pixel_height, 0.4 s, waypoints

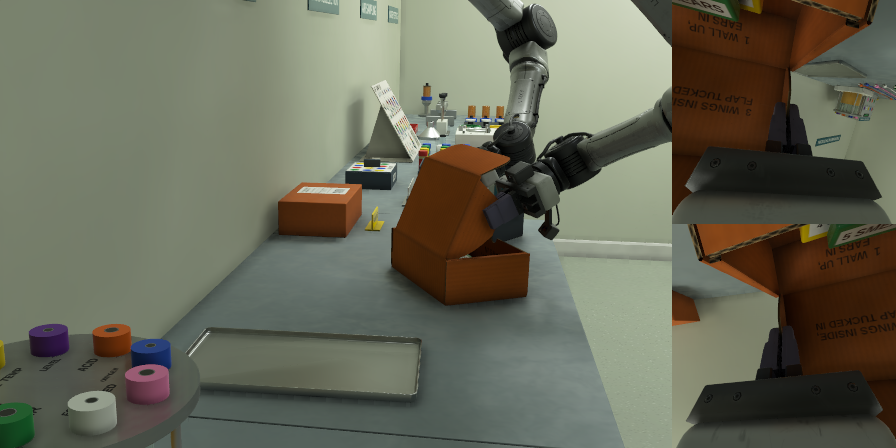R 197 289 1481, -85 48 -22, 24 -2 -97, 2. L 257 288 1282, -83 47 -30, 35 3 -94, 2. Base. Camera 432, 0 23 97, 100 0 0

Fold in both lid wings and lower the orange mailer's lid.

R446207114489500535498 L499232113490500534498 B500500500
